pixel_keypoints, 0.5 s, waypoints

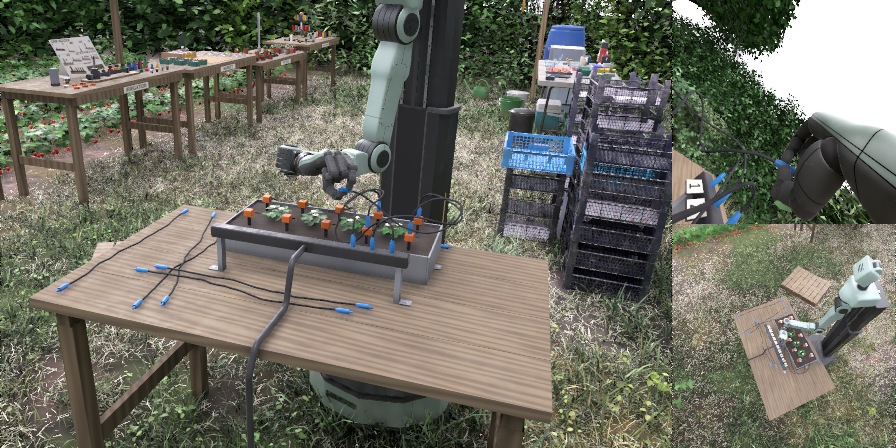R 28 -80 1475, 37 78 -50, 49 -62 -61, 0, tips 23 43 128, 25 66 131, 8 54 75, -13 52 67. Base. Camera 1507, 3 -93 -38

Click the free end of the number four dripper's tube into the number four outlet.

R448418482455486519463482517t504522488i505477483m500500500r500500500
